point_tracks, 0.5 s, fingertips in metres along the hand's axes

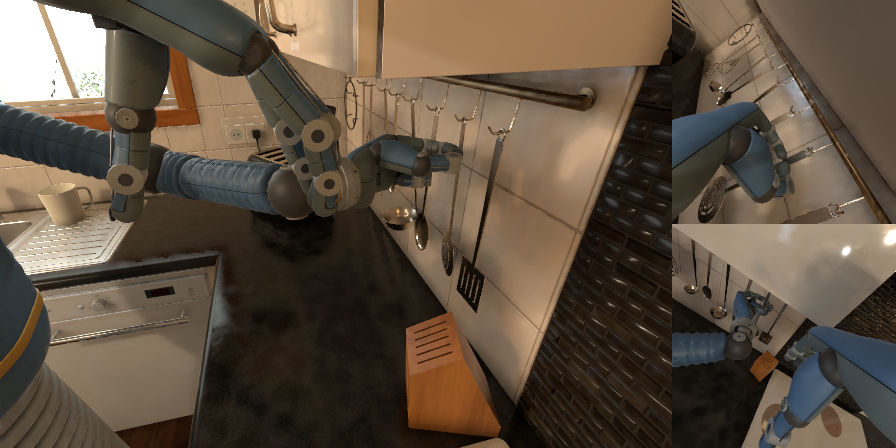R -112 -34 337, 2 87 48, 97 -13 18, 154, tips 26 -17 196, 37 167 199, 7 168 200, -22 168 194. L 224 -125 611, 100 2 -9, -9 39 -92, 0, tips 30 -55 176, 33 -89 179, 11 -72 101, -18 -68 90. Camera 611, -2 -87 -48
0: (197.0, 57.0, 0.279)
1: (130.2, 199.6, 0.321)
2: (308.8, 180.7, 0.353)
3 thumb: (0.026, -0.017, 0.196)
4 index: (0.037, 0.167, 0.199)
5 middle: (0.007, 0.168, 0.200)
6 ring: (-0.022, 0.168, 0.194)
10: (391.0, 154.9, 0.622)
11: (458.7, 156.0, 0.602)
12: (456.1, 153.8, 0.620)
13 thumb: (0.030, -0.055, 0.176)
14 index: (0.033, -0.089, 0.179)
15 middle: (0.011, -0.072, 0.101)
16 ring: (-0.018, -0.068, 0.090)

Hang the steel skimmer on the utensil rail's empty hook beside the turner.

0: (197.2, 57.1, 0.279)
1: (130.2, 199.6, 0.321)
2: (308.9, 180.8, 0.353)
10: (390.8, 155.5, 0.623)
11: (458.9, 156.9, 0.599)
12: (455.3, 153.9, 0.624)
13 thumb: (0.030, -0.049, 0.176)
14 index: (0.033, -0.096, 0.179)
15 middle: (0.011, -0.072, 0.105)
16 ring: (-0.018, -0.067, 0.092)
